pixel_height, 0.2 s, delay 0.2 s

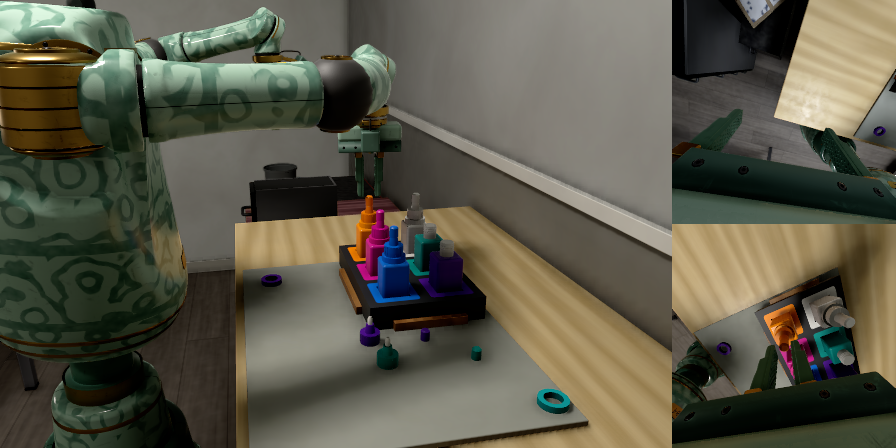R 56 273 981, 0 100 0, 100 0 0, 20. L -158 196 1328, 1 100 0, 24 0 -97, 110. Base. Camera 449, -1 33 94, 100 2 0

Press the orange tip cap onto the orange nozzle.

R368187178500500500487 L271120253
